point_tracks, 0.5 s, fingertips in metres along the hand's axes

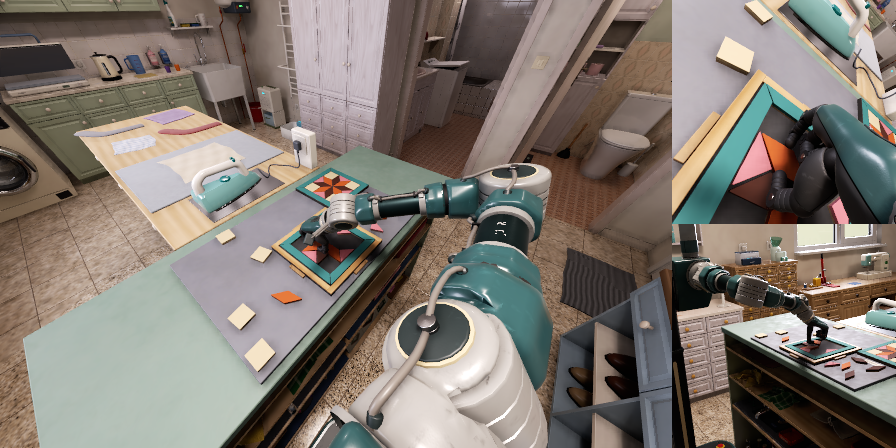R -67 72 709, 1 72 70, -75 -45 48, 18, tips 17 24 107, 17 68 108, 6 45 63, -10 43 56, -22 42 51. Base. Head -48 44. Camera 574, 0 -72 -70
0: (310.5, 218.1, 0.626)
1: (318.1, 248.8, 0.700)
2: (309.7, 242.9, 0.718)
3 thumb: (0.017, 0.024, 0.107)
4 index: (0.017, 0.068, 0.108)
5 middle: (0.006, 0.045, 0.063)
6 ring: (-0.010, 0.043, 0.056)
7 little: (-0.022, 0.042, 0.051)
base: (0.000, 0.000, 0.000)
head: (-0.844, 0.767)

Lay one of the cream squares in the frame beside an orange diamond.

0: (307.8, 218.1, 0.614)
1: (317.2, 250.2, 0.686)
2: (306.2, 242.4, 0.710)
3 thumb: (0.016, 0.015, 0.108)
4 index: (0.016, 0.077, 0.108)
5 middle: (0.006, 0.044, 0.068)
6 ring: (-0.010, 0.043, 0.059)
7 little: (-0.022, 0.042, 0.054)
